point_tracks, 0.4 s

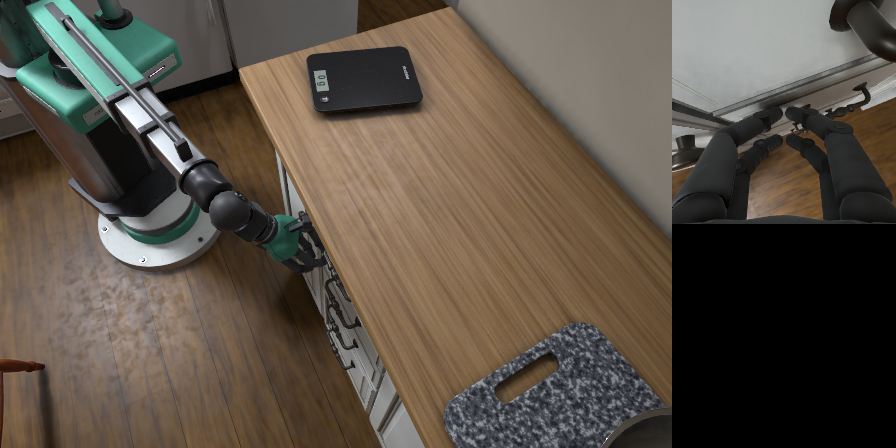R -41 69 1029, 61 37 70, 7 85 -52, 2, tips 19 -8 146, 18 10 146, -18 9 147, -18 -9 147. Camera 1601, 0 -52 -85
0: (277.5, 235.2, 0.945)
1: (315.8, 250.4, 1.035)
2: (316.3, 259.4, 1.023)
3: (0.019, -0.008, 0.146)
4: (0.018, 0.010, 0.146)
5: (-0.018, 0.009, 0.147)
6: (-0.018, -0.009, 0.147)

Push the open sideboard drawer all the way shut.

0: (265.3, 235.3, 0.942)
1: (305.6, 240.6, 1.042)
2: (306.9, 269.6, 1.005)
3: (0.019, -0.040, 0.146)
4: (0.018, 0.028, 0.146)
5: (-0.018, 0.028, 0.147)
6: (-0.018, -0.028, 0.147)
